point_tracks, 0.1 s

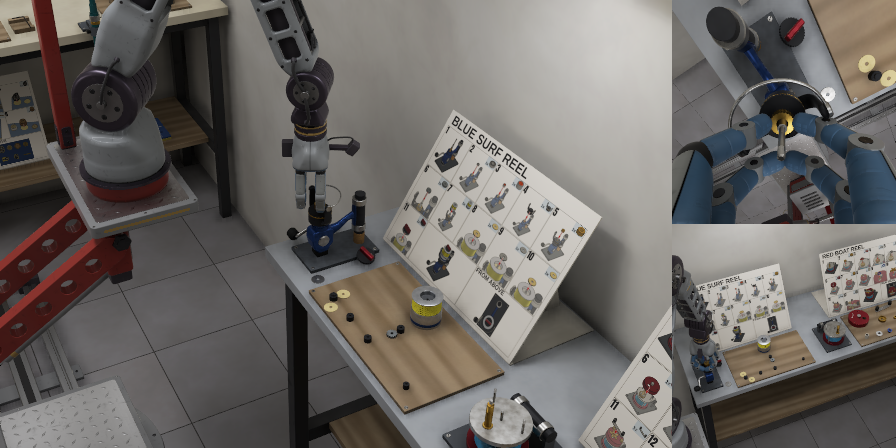R -48 -43 1766, -1 82 58, 0 58 -82, 17, tips 19 -17 145, 18 15 145, -18 7 142, -18 -7 142. Base. Camera 1105, 1 -82 -58
0: (309.7, 146.7, 1.697)
1: (310.3, 195.2, 1.781)
2: (309.8, 205.9, 1.751)
3: (0.019, -0.017, 0.145)
4: (0.018, 0.015, 0.145)
5: (-0.018, 0.007, 0.142)
6: (-0.018, -0.007, 0.142)
base: (0.000, 0.000, 0.000)

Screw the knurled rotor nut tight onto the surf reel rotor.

0: (311.2, 148.9, 1.690)
1: (305.9, 197.2, 1.776)
2: (316.9, 208.7, 1.744)
3: (0.018, -0.022, 0.146)
4: (0.018, 0.019, 0.147)
5: (-0.018, 0.017, 0.147)
6: (-0.018, -0.017, 0.147)
